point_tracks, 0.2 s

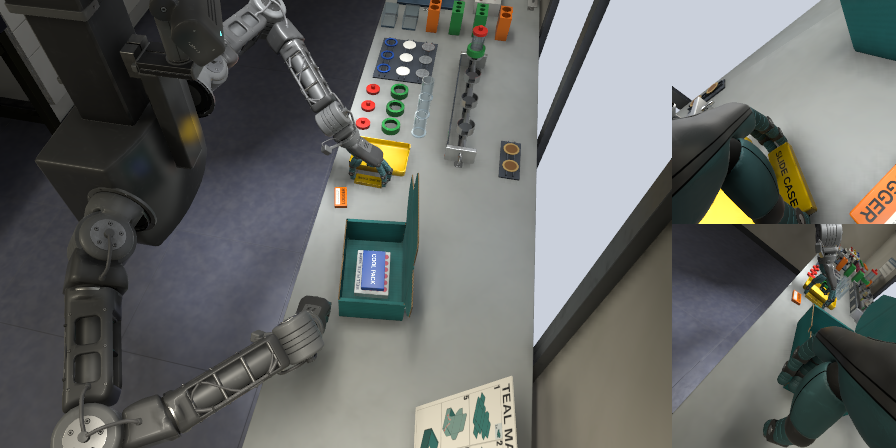R -57 229 1134, 2 59 81, 20 -79 57, 42, tips 15 19 124, 21 75 126, 4 76 125, -13 76 122. L 93 -133 1521, 2 59 81, -97 -18 16, 78, tips 15 -4 124, 24 -96 125, 6 -97 125, -9 -40 64. Base. Camera 1178, -2 -58 -81
0: (305.5, 302.5, 1.037)
1: (305.7, 341.3, 1.116)
2: (312.2, 315.4, 1.152)
3: (0.015, 0.019, 0.124)
4: (0.021, 0.075, 0.126)
5: (0.004, 0.076, 0.125)
6: (-0.013, 0.076, 0.122)
10: (368.0, 148.3, 1.425)
11: (350.6, 174.5, 1.529)
12: (383.3, 180.2, 1.513)
13: (0.015, -0.004, 0.124)
14: (0.024, -0.096, 0.125)
15: (0.006, -0.097, 0.125)
16: (-0.009, -0.040, 0.064)
base: (0.000, 0.000, 0.000)

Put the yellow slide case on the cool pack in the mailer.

0: (305.5, 302.4, 1.037)
1: (305.7, 341.3, 1.116)
2: (312.2, 315.3, 1.152)
3: (0.015, 0.018, 0.125)
4: (0.021, 0.075, 0.125)
6: (-0.013, 0.077, 0.122)
10: (368.2, 145.7, 1.417)
11: (353.1, 172.7, 1.520)
12: (381.0, 177.6, 1.506)
13: (0.016, -0.028, 0.123)
14: (0.023, -0.085, 0.126)
15: (0.006, -0.085, 0.125)
16: (-0.009, -0.040, 0.061)
